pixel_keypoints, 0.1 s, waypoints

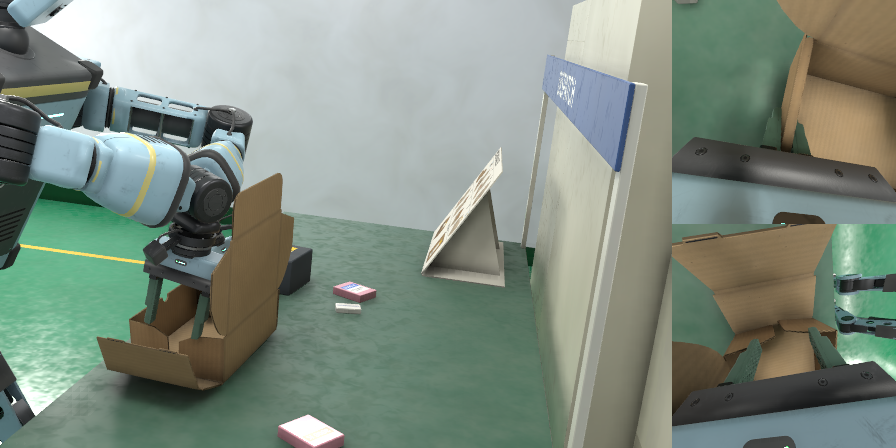R -246 150 1240, -24 93 28, -95 -29 15, 66. L -180 152 1473, 39 91 11, -27 23 -93, 9. Base. Camera 552, 9 -97 -24

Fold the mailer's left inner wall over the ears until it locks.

R351550501362672501307641501 L375533502399625504404620498 B500500500
